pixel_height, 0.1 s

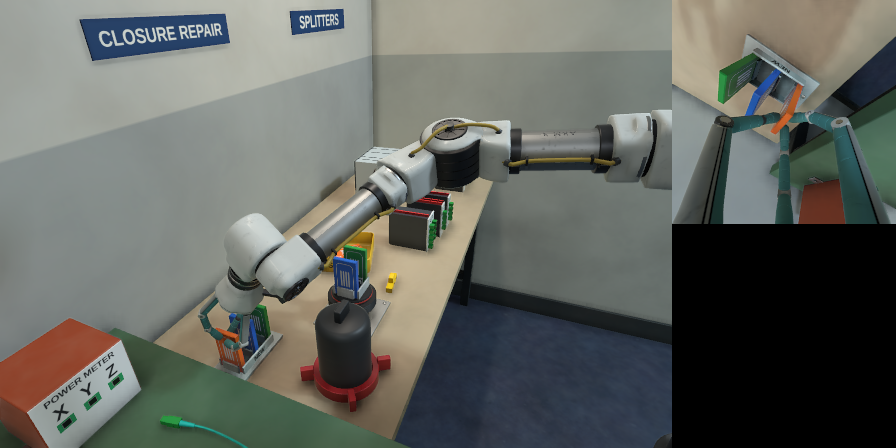R -257 567 615, -39 88 26, -44 7 -90, 11, tips 0 -13 199, 10 7 198, -10 7 199. Base. Camera 669, -3 46 89, 100 6 0

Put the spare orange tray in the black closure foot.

R225335104500500500489t500512496i487490495m512492495 B500500500
